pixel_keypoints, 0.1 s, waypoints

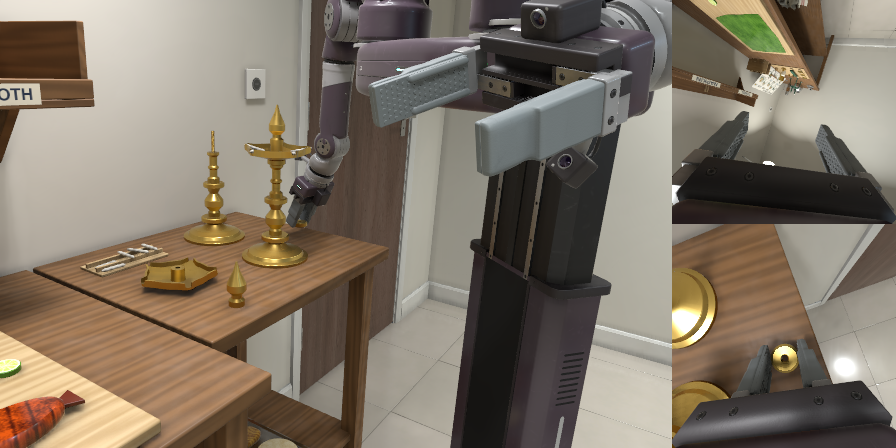R -93 -13 1341, -38 76 54, 67 -18 72, 37. L 59 -61 315, -87 37 -32, 46 38 -80, 94. Base. Camera 403, 5 -96 -28

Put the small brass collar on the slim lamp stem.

R476418495457477506462475486 L746258499667382498548315499 B500500500
